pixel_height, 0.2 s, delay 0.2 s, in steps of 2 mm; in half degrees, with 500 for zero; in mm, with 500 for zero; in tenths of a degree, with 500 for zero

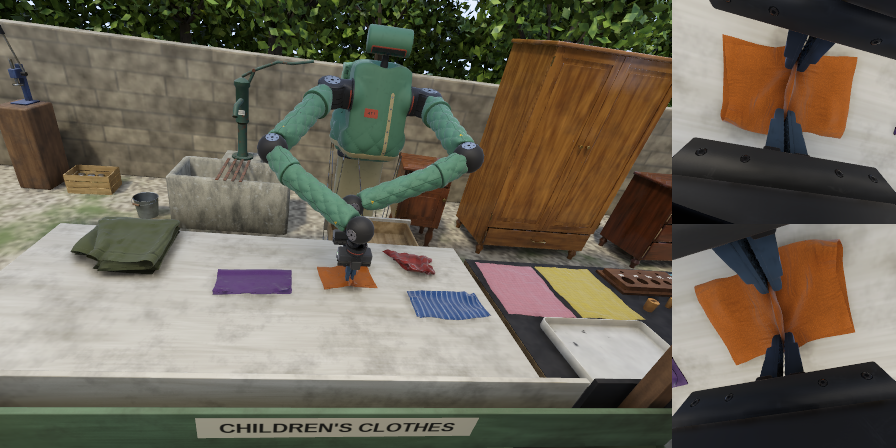R 139 731 950, -1 99 14, 99 0 12, 5. L 130 729 1026, 4 95 -32, -99 0 -11, 4. Base. Camera 1565, 6 48 87, 99 -12 0

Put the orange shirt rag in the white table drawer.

R350268433500500500502 L347255433501500500496 B500500500
